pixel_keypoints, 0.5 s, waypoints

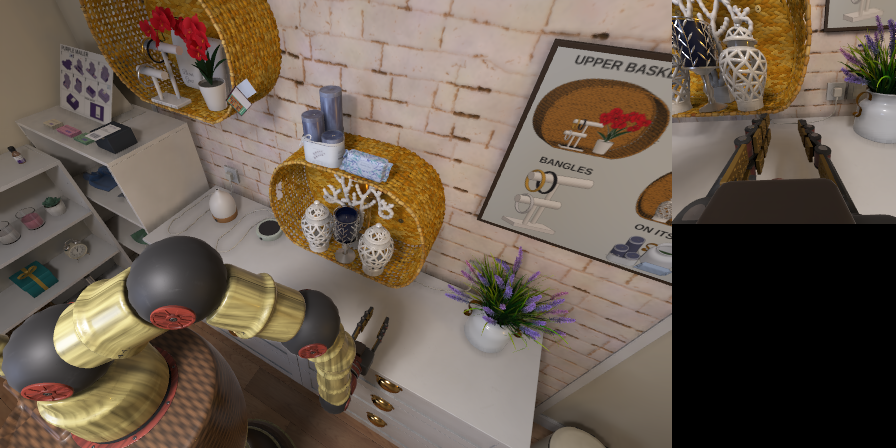R 133 310 1034, 49 -53 69, 87 35 -35, 44. Base. Camera 1113, 0 -71 -70

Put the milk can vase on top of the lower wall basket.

R524684501 B512364500
